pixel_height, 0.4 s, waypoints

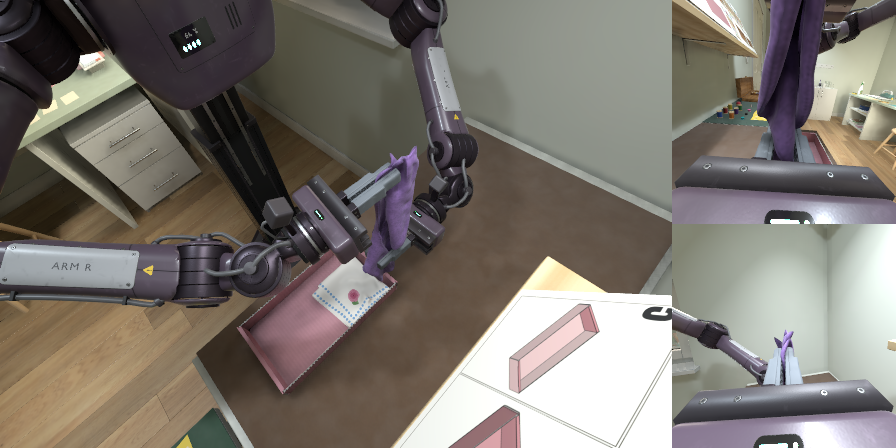R 25 330 276, 82 -14 55, 55 -1 -83, 4. L 3 526 252, -75 0 -66, -66 0 75, 21. Base. Camera 736, -12 84 53, 99 14 0

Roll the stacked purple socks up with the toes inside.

R387175406500500500496 L377248240499500500524 B500500500
